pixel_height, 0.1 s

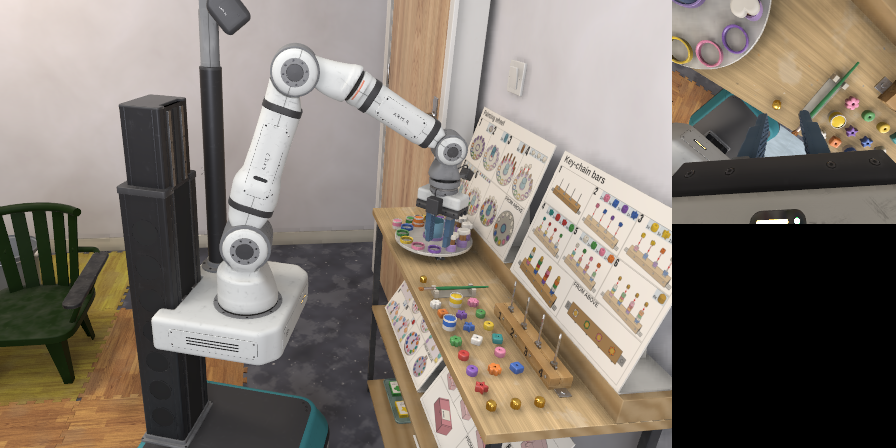R 255 538 1137, 0 100 1, 74 1 -67, 36. Base. Camera 655, 1 41 91, 100 -2 0

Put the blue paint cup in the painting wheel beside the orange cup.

R442249116500502500500 B500500500
